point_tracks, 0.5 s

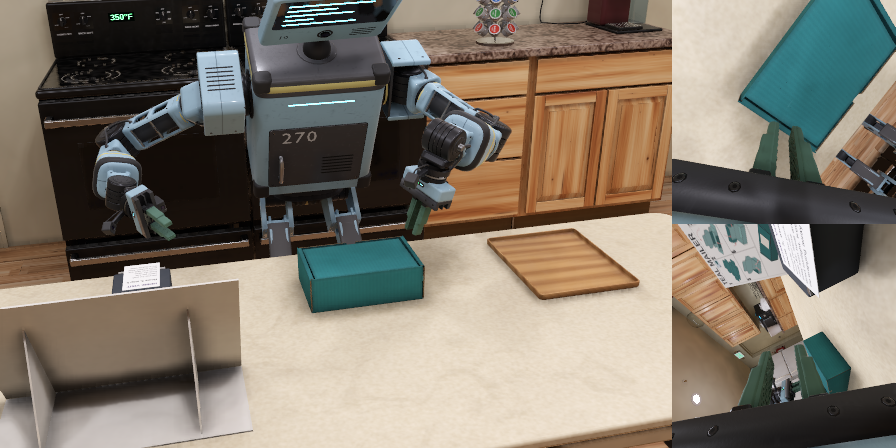R -376 11 1683, 67 41 -62, 9 78 62, 25. L 169 5 1630, -24 85 47, -60 -51 62, 14. Base. Camera 1559, -3 -91 -40
0: (138.7, 206.6, 1.757)
1: (163.9, 219.9, 1.669)
2: (168.6, 235.8, 1.697)
10: (429.8, 176.6, 1.574)
11: (407.9, 221.5, 1.640)
12: (418.2, 229.4, 1.619)
base: (0.000, 0.000, 0.000)

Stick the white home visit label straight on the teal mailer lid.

0: (108.9, 203.2, 1.770)
1: (127.6, 223.4, 1.681)
2: (130.3, 238.9, 1.710)
10: (430.8, 166.3, 1.584)
11: (427.4, 216.4, 1.645)
12: (432.7, 222.0, 1.615)
